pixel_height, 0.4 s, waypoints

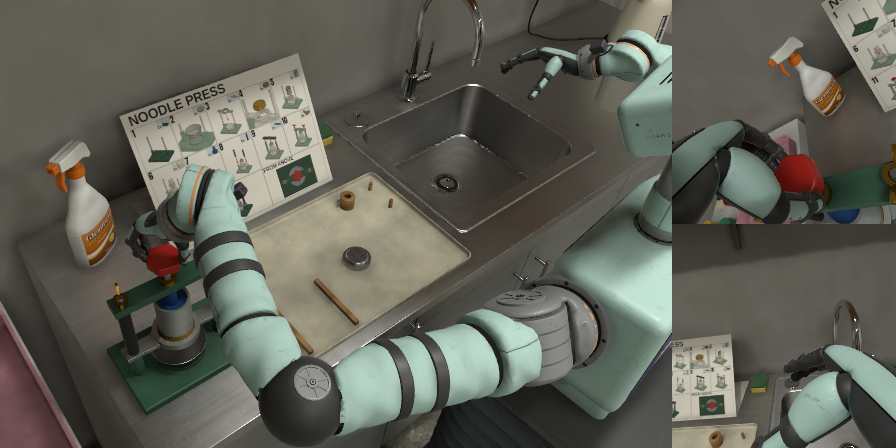R 408 652 1064, -76 60 -26, -35 -3 94, 81, tips 13 -10 103, 18 89 104, 3 90 105. L -204 731 633, 0 100 0, 92 0 -40, 41, tips 23 -12 104, 15 -66 105, 2 -64 105. Base. Camera 996, 6 71 70, 100 -8 0

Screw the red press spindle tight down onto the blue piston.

R518080344500500500500 L163255265500489500490t501500500i501500500m501500500 B500500500
